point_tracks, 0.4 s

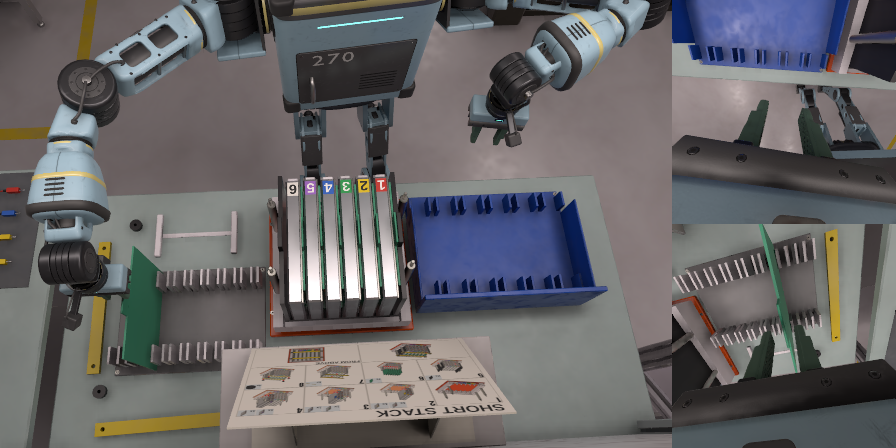R -445 140 1084, 0 36 93, -100 5 -3, 26. L 327 -189 1174, 0 37 93, -99 -11 4, 39. Base. Camera 2119, 1 -37 -93
0: (90.0, 276.2, 0.972)
1: (126.5, 291.8, 1.085)
2: (103.3, 293.0, 1.083)
10: (500.3, 105.2, 1.062)
11: (470.9, 135.3, 1.175)
12: (497.8, 138.0, 1.173)
base: (0.000, 0.000, 0.000)

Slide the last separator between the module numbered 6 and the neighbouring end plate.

0: (92.0, 277.4, 0.979)
1: (127.9, 292.8, 1.092)
2: (104.9, 294.1, 1.090)
10: (500.3, 105.2, 1.062)
11: (470.9, 135.3, 1.175)
12: (497.9, 138.0, 1.173)
